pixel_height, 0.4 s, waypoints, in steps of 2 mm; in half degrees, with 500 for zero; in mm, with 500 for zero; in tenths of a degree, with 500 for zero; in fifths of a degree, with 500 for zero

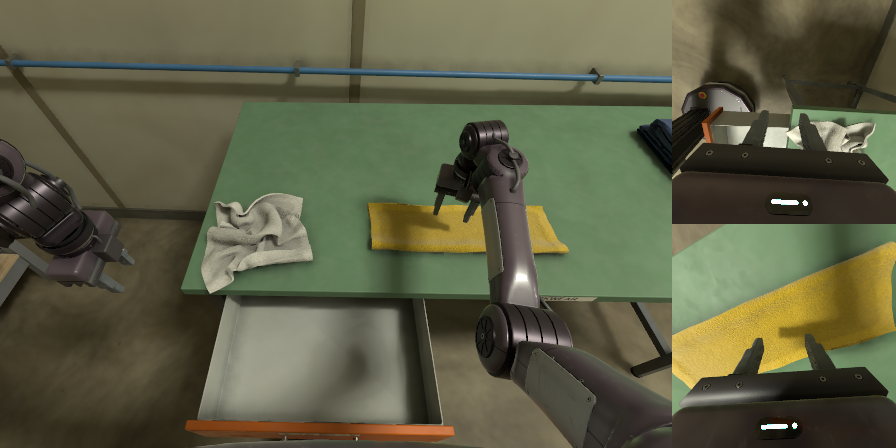R 271 591 492, 0 100 -1, -95 0 32, 58. L -386 521 291, 0 100 9, 1 -9 100, 43. Base. Head 0 52. Camera 1464, 0 79 61, 100 0 0

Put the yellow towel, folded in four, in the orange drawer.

R465211430501463500500 L120273471 B500500500
